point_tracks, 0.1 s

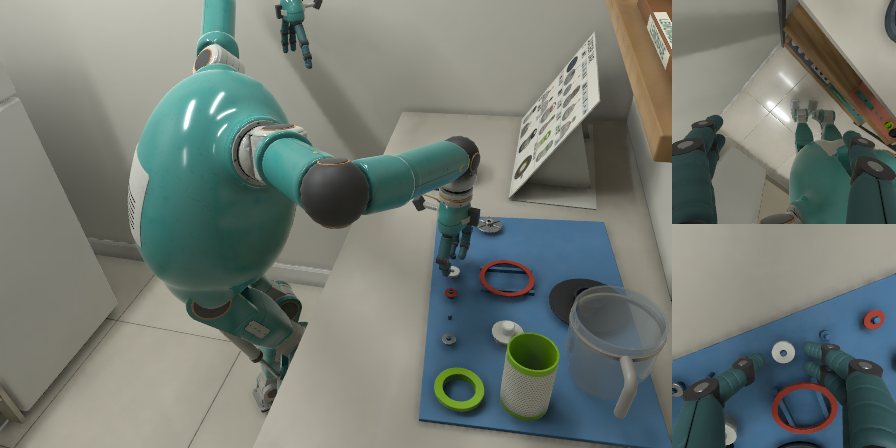R 229 71 1062, 8 80 60, 50 -55 67, 40, tips 0 -29 145, 12 28 146, -12 28 146. L -100 -451 1424, 10 79 60, 40 52 -75, 126, tips 0 75 145, 12 -74 147, -12 -74 147. Base. Camera 767, -9 -79 -60
0: (453.6, 209.9, 0.990)
1: (445.2, 268.3, 1.041)
2: (456.0, 250.1, 1.082)
3: (0.000, -0.029, 0.145)
4: (0.012, 0.028, 0.146)
5: (-0.012, 0.028, 0.146)
10: (290.9, 6.6, 1.352)
11: (307.3, 61.5, 1.369)
12: (288.2, 45.9, 1.479)
13: (0.000, 0.075, 0.145)
14: (0.012, -0.074, 0.147)
15: (-0.012, -0.074, 0.147)
base: (0.000, 0.000, 0.000)

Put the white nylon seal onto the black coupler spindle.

0: (453.7, 216.1, 0.994)
1: (445.3, 274.0, 1.046)
2: (456.0, 255.6, 1.086)
